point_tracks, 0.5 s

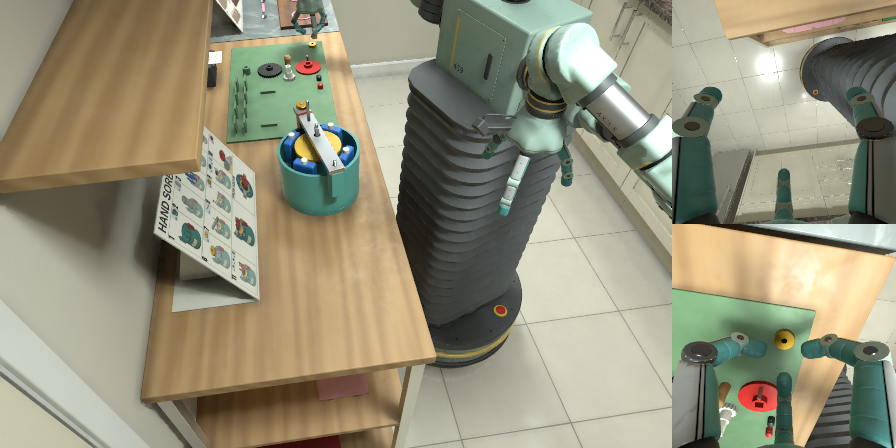R -89 -690 1750, 3 66 75, 97 17 -19, 41, tips 0 -28 133, 24 15 132, -24 14 133. L 323 -78 847, 3 66 75, -47 -65 59, 142, tips 0 82 147, 71 -41 147, -71 -41 147. Base. Camera 1780, -3 -66 -75
0: (308.5, 0.3, 1.661)
1: (302.7, 32.8, 1.756)
2: (318.7, 34.4, 1.745)
3: (0.000, -0.028, 0.133)
4: (0.024, 0.015, 0.132)
5: (-0.024, 0.014, 0.133)
10: (537.7, 123.0, 0.757)
11: (487.7, 152.5, 0.895)
12: (552.2, 207.6, 0.799)
13: (0.000, 0.082, 0.147)
14: (0.071, -0.041, 0.147)
15: (-0.071, -0.041, 0.147)
base: (0.000, 0.000, 0.000)

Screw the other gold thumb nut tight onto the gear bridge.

0: (309.5, 13.0, 1.693)
1: (303.8, 44.0, 1.789)
2: (319.4, 45.8, 1.778)
5: (-0.024, 0.015, 0.133)
10: (537.7, 122.9, 0.757)
11: (487.7, 152.6, 0.895)
12: (552.2, 207.6, 0.799)
